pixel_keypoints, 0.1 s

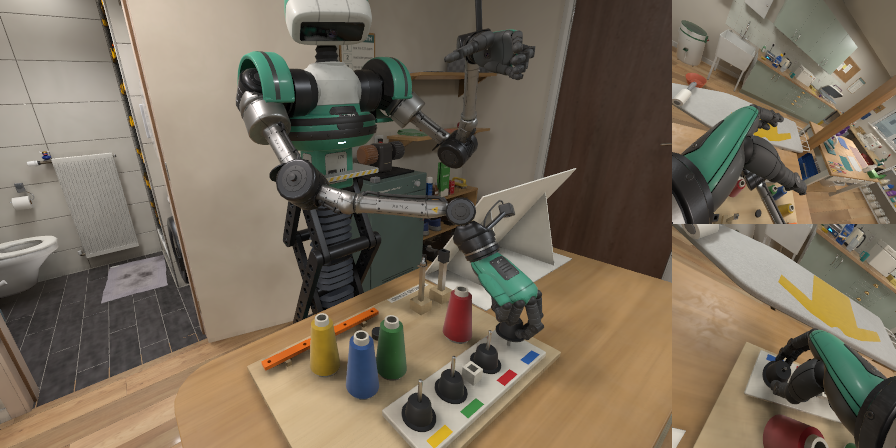R 321 179 577, 17 89 42, 46 31 -83, 28, tips 15 23 124, 25 66 126, 6 67 125, -10 43 56, -22 42 51. L 258 -298 560, -68 54 -51, -70 -26 66, 96, tips 15 12 123, 21 -106 124, 4 -106 125, -13 -107 122, -28 -104 102. Base. Camera 464, -5 -93 -36

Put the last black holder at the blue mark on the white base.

R677579514665651502681666523t502516497i498490498m500495498r500500500l500500501 L671223500 B500500500
